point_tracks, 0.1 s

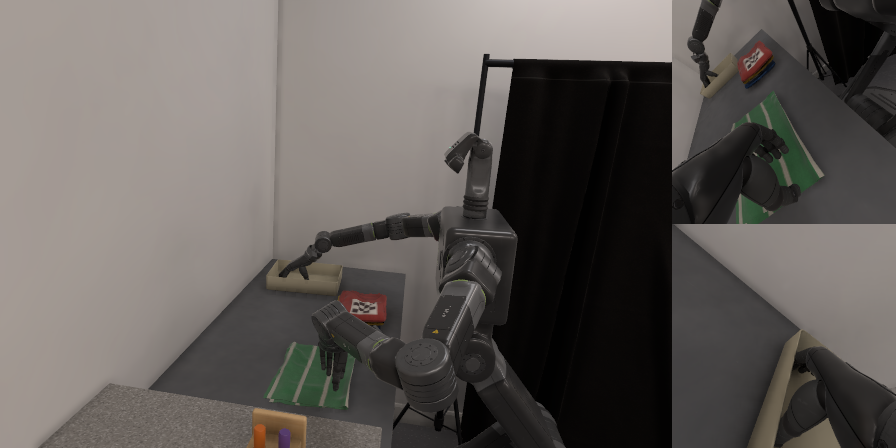R -165 251 1895, -6 96 26, -98 -10 15, 96, tips 15 -12 123, 21 108 124, 4 106 125, -13 107 122, -28 104 102. L 4 397 1201, -7 99 15, -13 14 -98, 47, tips 15 -16 125, 21 -78 126, 4 -78 125, -12 -78 122, -27 -80 109. Base. Camera 760, 6 -96 -26
0: (295.1, 257.2, 1.865)
1: (308.2, 287.0, 1.887)
2: (280.2, 283.7, 1.904)
3: (0.015, -0.012, 0.123)
4: (0.021, 0.108, 0.124)
5: (0.004, 0.106, 0.125)
6: (-0.013, 0.107, 0.122)
7: (-0.028, 0.104, 0.102)
10: (340.0, 333.7, 1.183)
11: (335.0, 384.5, 1.168)
12: (338.3, 372.3, 1.234)
13: (0.015, -0.016, 0.125)
14: (0.021, -0.078, 0.126)
15: (0.004, -0.078, 0.125)
16: (-0.012, -0.078, 0.122)
17: (-0.027, -0.080, 0.109)
base: (0.000, 0.000, 0.000)

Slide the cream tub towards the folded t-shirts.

0: (293.1, 258.0, 1.853)
1: (306.3, 288.0, 1.876)
2: (278.2, 284.6, 1.893)
3: (0.015, -0.013, 0.123)
4: (0.021, 0.109, 0.123)
10: (339.9, 333.7, 1.183)
11: (334.9, 384.6, 1.168)
12: (338.2, 372.4, 1.234)
13: (0.015, -0.017, 0.125)
15: (0.004, -0.077, 0.125)
17: (-0.027, -0.079, 0.109)
